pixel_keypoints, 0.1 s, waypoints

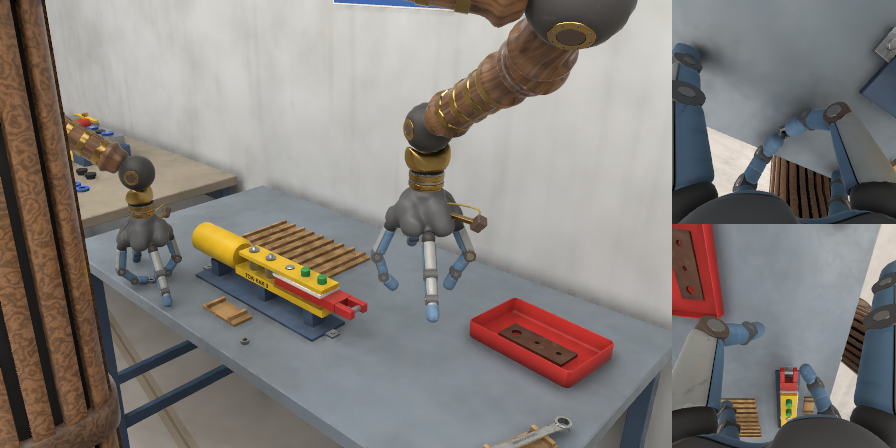R 153 103 1145, 0 92 39, -100 1 0, 79, tips 0 -50 179, 144 0 160, 0 49 179, -144 0 160. L -457 143 1573, 1 92 38, 86 -20 47, 11, tips 0 16 162, 135 0 166, 0 -15 162, -135 0 167. Base. Camera 735, 0 -92 -38

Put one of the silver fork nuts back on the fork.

R586492500612583500554584500t500500500i503500497m500501500r497500497 L310519500320583499312587502t500497498i493500504m500504498r507500504 B500500500
